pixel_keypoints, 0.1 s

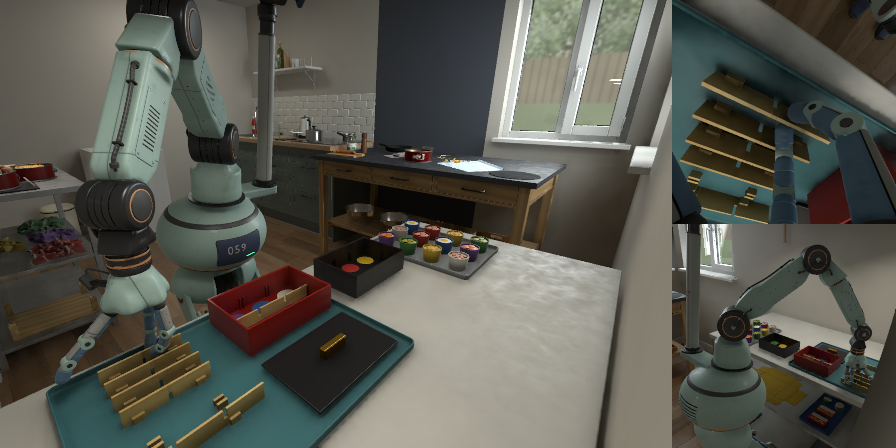R -320 210 554, -1 95 33, 67 -24 71, 76, tips 0 -111 126, 11 6 146, -11 6 146. Base. Camera 1194, 0 -94 -33

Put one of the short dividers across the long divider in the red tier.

R299589500284702504339663496t500500500i495497498m505497498 B500500500
